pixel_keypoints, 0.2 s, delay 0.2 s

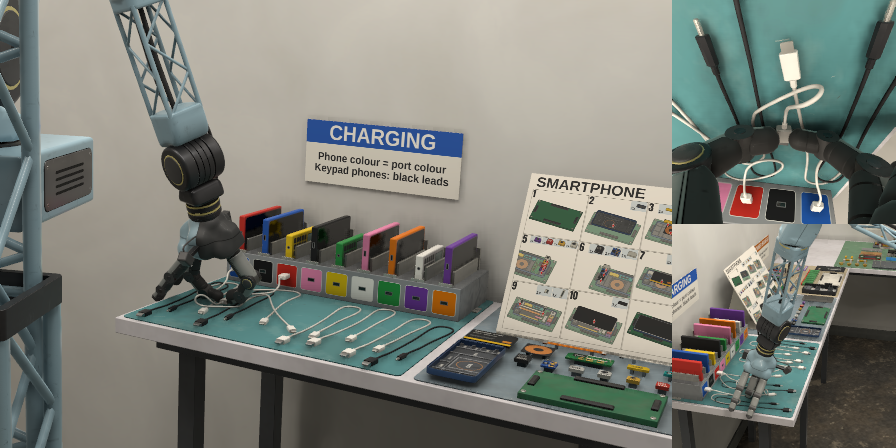R -203 139 1726, 15 89 44, -90 -6 43, 8, tips 0 -17 157, 30 126 155, 0 15 161, -30 126 155. Camera 495, 5 -98 -20

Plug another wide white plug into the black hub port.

R376528500397614500382611501t500497501i500498502m500503499r500499501
